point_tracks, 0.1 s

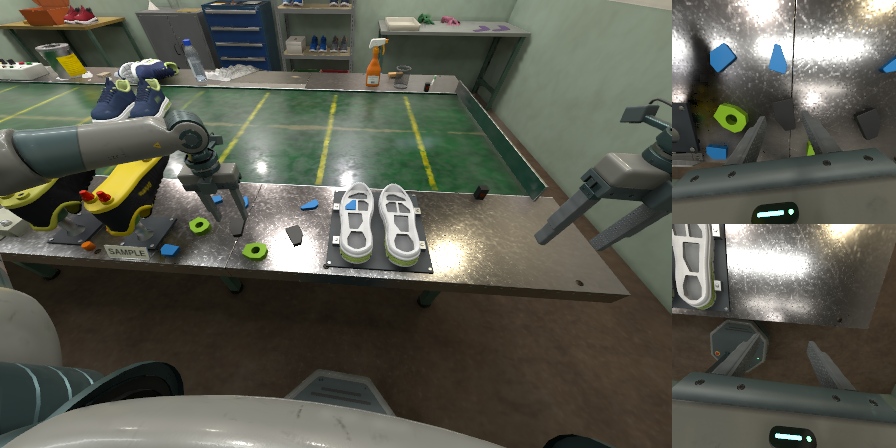R 442 29 420, 0 65 76, 99 11 -9, 88. L -310 -25 665, 0 65 76, 100 -7 6, 65. Base. Head 8 49. Camera 546, 0 -65 -76
0: (636.2, 189.8, 0.329)
1: (539.9, 235.3, 0.425)
2: (602.5, 241.7, 0.415)
10: (213.8, 182.8, 0.574)
11: (245.1, 213.6, 0.667)
12: (215.7, 215.5, 0.663)
base: (0.000, 0.000, 0.000)
head: (0.140, 0.863)

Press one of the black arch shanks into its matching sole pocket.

0: (636.0, 189.7, 0.329)
1: (539.8, 235.2, 0.425)
2: (602.3, 241.7, 0.415)
10: (215.3, 185.5, 0.580)
11: (246.1, 215.6, 0.674)
12: (216.9, 217.5, 0.669)
base: (0.000, 0.000, -0.001)
head: (0.138, 0.862)
